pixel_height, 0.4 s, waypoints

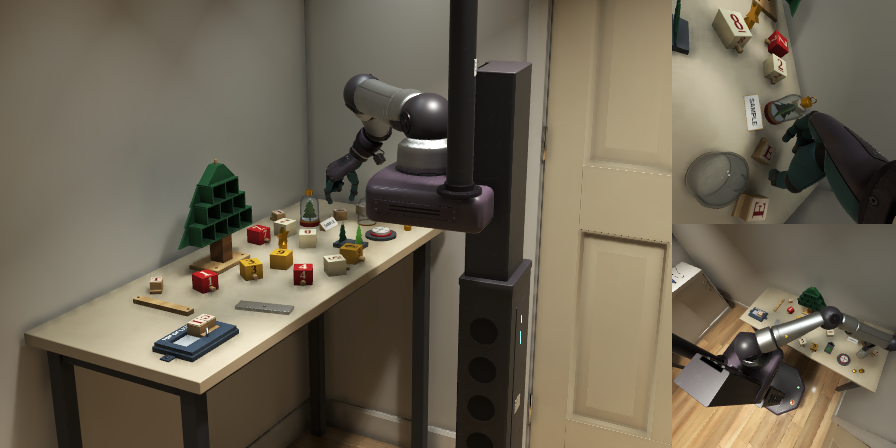R 2 799 2683, -1 96 29, -96 6 -26, 31, tips 15 15 124, 15 78 125, 6 44 74, -10 40 66, -21 39 60. Base. Camera 863, 0 31 95, 100 1 0

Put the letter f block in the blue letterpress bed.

R338209027501499500500t500500500i500500500m500500499r500500500l500500500 B500500500
